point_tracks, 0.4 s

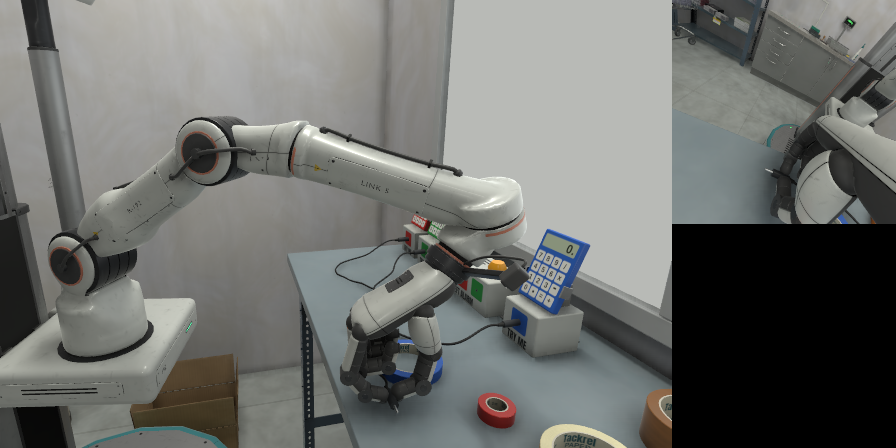R 73 243 567, 1 98 17, -100 2 -4, 0, tips 25 54 153, 28 79 155, 9 62 98, -14 57 88, -30 57 79. Base. Camera 401, 0 -96 -27
0: (389.5, 317.1, 0.547)
1: (395.4, 399.3, 0.568)
2: (381.0, 399.8, 0.567)
3: (0.025, 0.054, 0.153)
4: (0.028, 0.079, 0.155)
5: (0.009, 0.062, 0.098)
6: (-0.014, 0.057, 0.088)
7: (-0.030, 0.057, 0.079)
base: (0.000, 0.000, 0.000)

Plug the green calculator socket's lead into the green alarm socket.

0: (393.5, 254.1, 0.550)
1: (401.5, 337.2, 0.573)
2: (388.4, 339.7, 0.567)
3: (0.028, 0.076, 0.141)
4: (0.030, 0.057, 0.142)
5: (0.009, 0.062, 0.092)
6: (-0.014, 0.059, 0.082)
7: (-0.030, 0.058, 0.074)
